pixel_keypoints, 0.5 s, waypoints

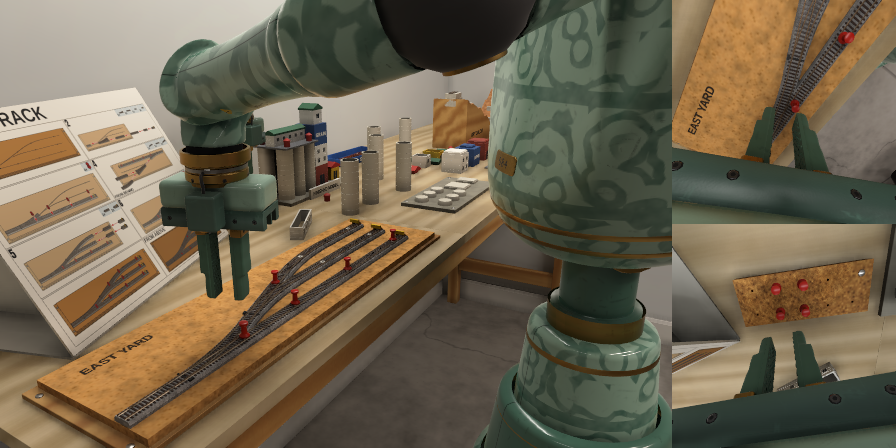R -179 -75 1052, 3 95 31, 47 -29 84, 20. L -118 67 602, 2 95 32, 97 5 -22, 21. Base. Camera 318, -3 -95 -31

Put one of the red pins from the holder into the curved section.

R395363514393459516407452514 L382430500 B500500500
